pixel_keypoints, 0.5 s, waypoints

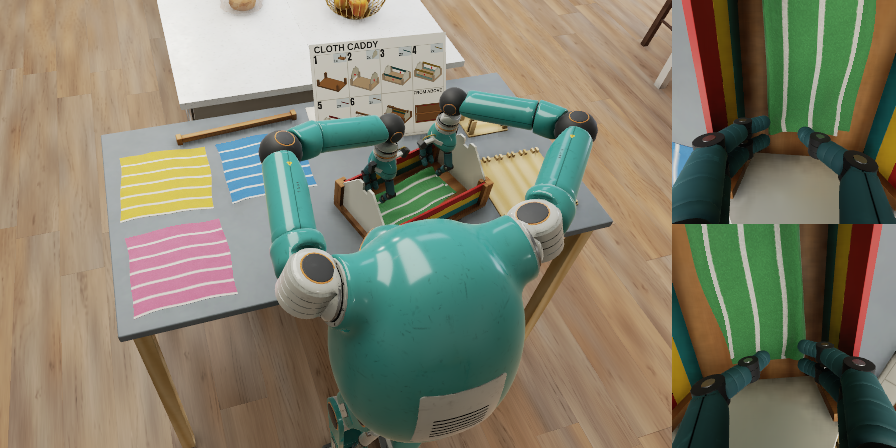R 277 -166 1651, -8 61 79, -55 -69 47, 30, tips 0 -24 146, 12 23 147, -12 23 147. L 113 -86 1575, -7 61 79, 54 69 -48, 30, tips 0 24 145, 12 -23 147, -12 -23 147. Base. Camera 2090, 5 -64 -77

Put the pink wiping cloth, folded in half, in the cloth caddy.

R611311423606374425593354430t500500500i500500500m500500500 L545351419546415422532393426t500500500i500500500m500500500 B500500500
